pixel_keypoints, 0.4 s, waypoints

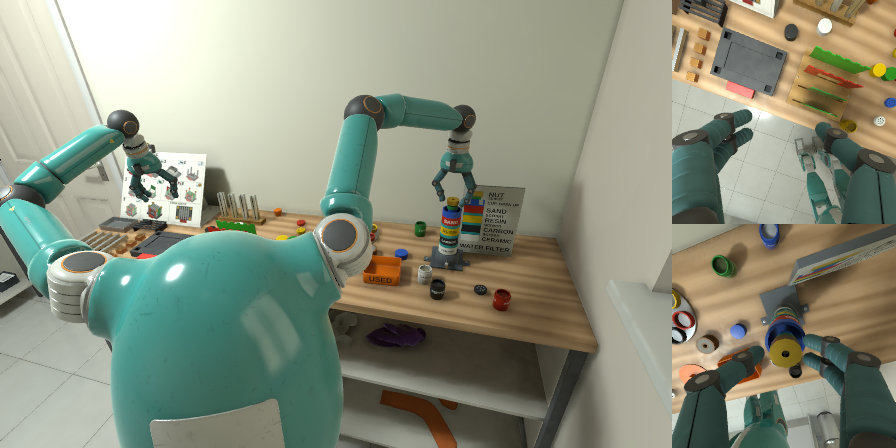R 347 -75 1072, 6 87 49, 85 21 -48, 43, tips 0 -30 145, 12 29 147, -12 29 146. L -533 -90 1094, 7 72 69, 100 -6 -3, 70, tips 0 44 145, 12 -43 146, -12 -43 146. Base. Camera 708, -6 -87 -49

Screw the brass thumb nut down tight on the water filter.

R619403500606458498622463503t500506500i500491500m500493500 L307404499338453500311455499t500500500i500501500m500501500 B500500500
